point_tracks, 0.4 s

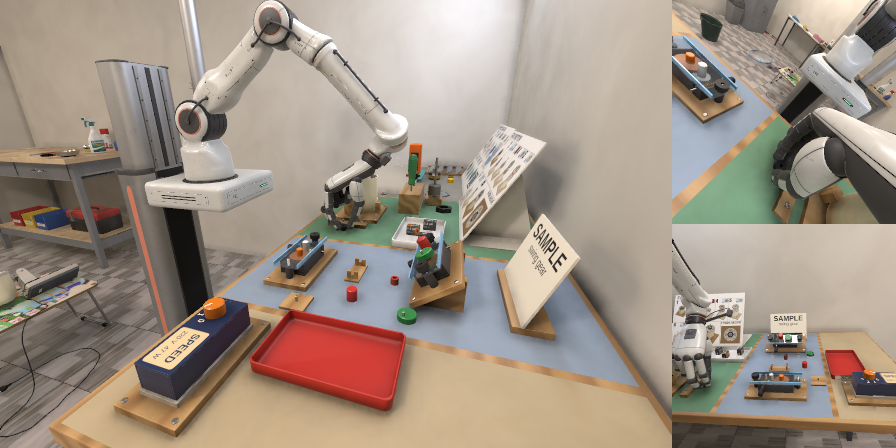R 23 -3 927, 2 94 34, -99 -3 15, 15, tips 22 47 177, 33 82 178, 9 85 177, -14 58 83, -31 58 75. Base. Camera 340, -3 -94 -34
0: (342.2, 182.9, 0.886)
1: (348.5, 222.2, 0.925)
2: (336.9, 221.8, 0.930)
3: (0.022, 0.047, 0.177)
4: (0.033, 0.082, 0.178)
5: (0.009, 0.085, 0.177)
6: (-0.014, 0.058, 0.083)
7: (-0.031, 0.058, 0.075)
base: (0.000, 0.000, 0.000)

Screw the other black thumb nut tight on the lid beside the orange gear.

0: (340.9, 167.9, 0.866)
1: (344.9, 208.6, 0.906)
2: (338.1, 208.5, 0.908)
3: (0.022, 0.053, 0.175)
4: (0.033, 0.080, 0.177)
5: (0.009, 0.083, 0.176)
6: (-0.015, 0.060, 0.083)
7: (-0.030, 0.058, 0.075)
